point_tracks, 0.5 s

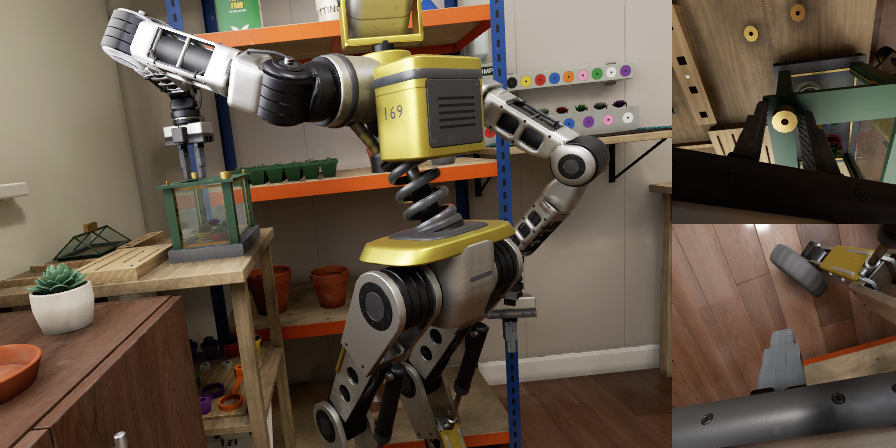R 414 290 1072, 6 100 3, -100 6 7, 0. L -352 -125 1127, 10 98 17, 94 -4 -33, 31. Base. Camera 1033, -10 -98 -17
0: (507.2, 295.2, 1.068)
1: (514.0, 345.3, 1.071)
2: (505.4, 345.6, 1.073)
10: (186.2, 123.8, 1.107)
11: (202.4, 171.9, 1.118)
12: (185.4, 173.6, 1.135)
base: (0.000, 0.000, 0.000)

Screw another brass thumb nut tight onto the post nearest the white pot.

0: (507.2, 295.2, 1.069)
1: (514.1, 345.3, 1.071)
2: (505.3, 345.6, 1.073)
10: (186.2, 123.7, 1.107)
11: (194.7, 172.7, 1.118)
12: (193.1, 172.7, 1.136)
